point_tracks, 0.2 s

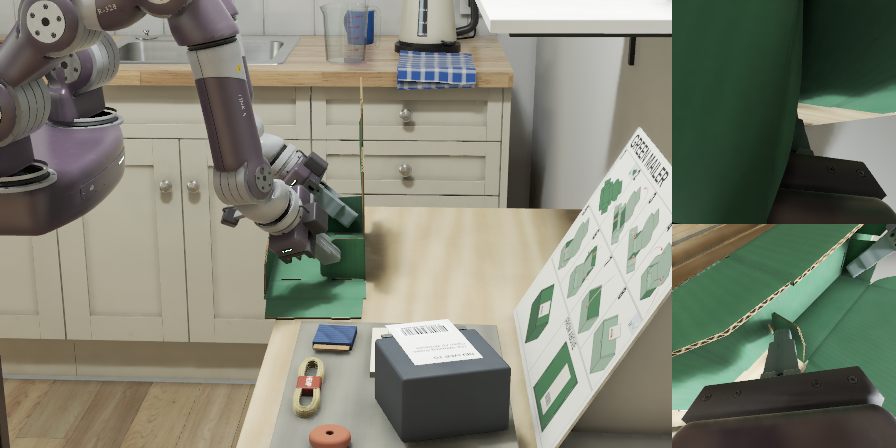R -11 45 1643, 50 46 73, 4 -86 51, 0. L 20 -14 1869, 78 62 10, 11 -30 95, 7. Base. Camera 1380, -1 -95 -30
0: (283.9, 215.3, 1.555)
1: (327.1, 259.4, 1.638)
2: (327.7, 247.5, 1.648)
10: (290.7, 170.0, 1.857)
11: (348.0, 212.4, 1.882)
12: (346.3, 217.1, 1.856)
base: (0.000, 0.000, 0.000)

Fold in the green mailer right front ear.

0: (275.2, 225.8, 1.515)
1: (319.4, 270.4, 1.598)
2: (320.1, 258.1, 1.609)
10: (289.4, 176.0, 1.860)
11: (347.3, 217.5, 1.884)
12: (345.5, 222.3, 1.858)
